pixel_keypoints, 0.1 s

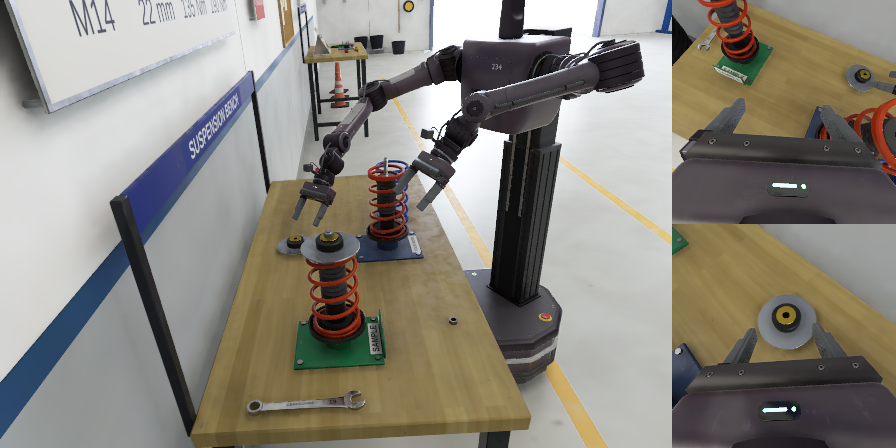R -98 -15 1464, -40 90 -16, -77 -24 59, 80. L 190 -69 1160, -61 78 10, -37 -40 84, 110. Base. Camera 730, -7 -89 -46

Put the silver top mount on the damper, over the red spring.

R484445500480499500457488500 L613430502570471501596499501 B500500500
